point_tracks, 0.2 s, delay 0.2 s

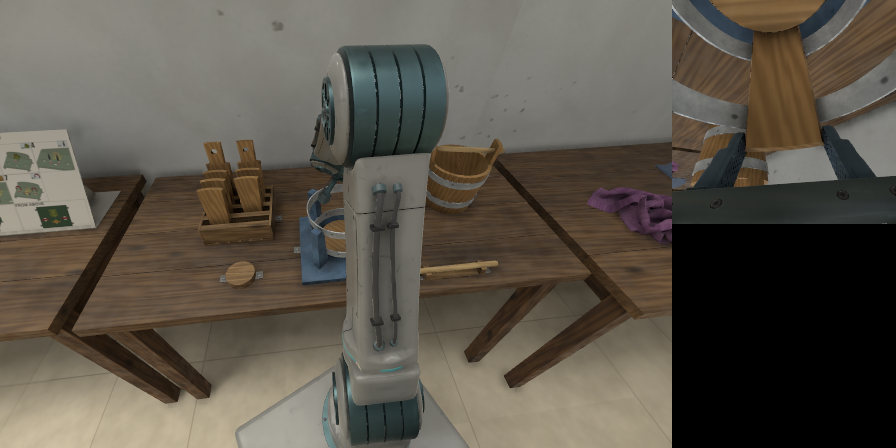R 75 -111 801, 40 17 90, -78 -45 43, 74. Base. Camera 677, 0 -70 -71
0: (346.1, 169.6, 0.693)
1: (375.3, 190.6, 0.781)
2: (348.1, 177.9, 0.821)
base: (0.000, 0.000, 0.000)

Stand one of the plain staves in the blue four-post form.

0: (346.0, 169.5, 0.693)
1: (376.8, 191.3, 0.779)
2: (346.8, 177.3, 0.824)
